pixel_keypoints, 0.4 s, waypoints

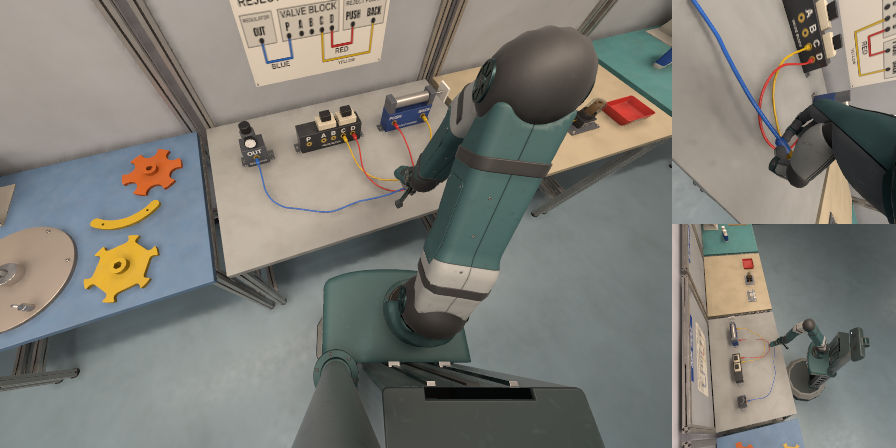R 254 -128 840, 43 33 84, -40 -76 50, 3, tips 19 34 106, 18 58 107, 6 45 62. Base. Head 0 64. Camera 1628, 0 -44 -90

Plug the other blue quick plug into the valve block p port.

R542405497554431500551428494t500507496i501493496m500500500 B500500500
